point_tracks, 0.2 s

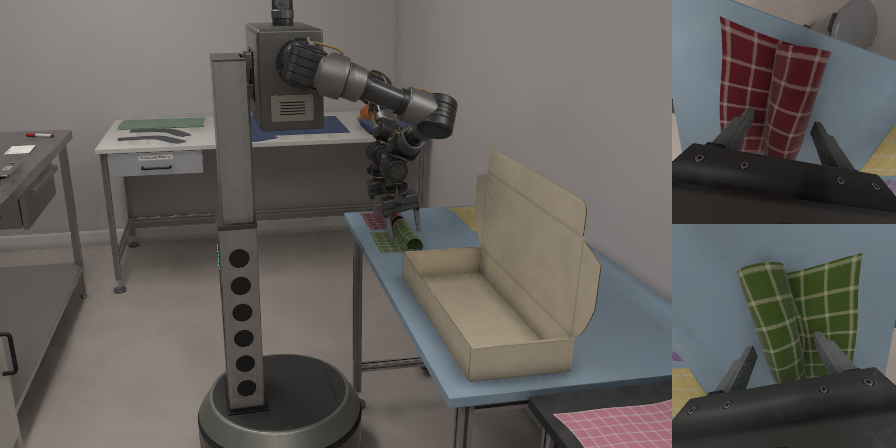R 216 21 2122, 19 91 36, -97 24 -9, 80. L 182 -45 2310, 20 91 36, 96 -25 9, 80. Base. Camera 776, -1 -94 -34
0: (397.4, 194.5, 2.079)
1: (418.6, 225.9, 2.127)
2: (388.3, 233.6, 2.118)
10: (381.9, 177.3, 2.266)
11: (401.8, 206.4, 2.314)
12: (374.0, 213.5, 2.305)
base: (0.000, 0.000, 0.000)

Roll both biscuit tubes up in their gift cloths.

0: (403.8, 193.4, 2.081)
1: (419.1, 228.1, 2.130)
2: (388.5, 231.0, 2.115)
10: (387.9, 175.7, 2.269)
11: (402.4, 207.9, 2.317)
12: (374.3, 210.7, 2.302)
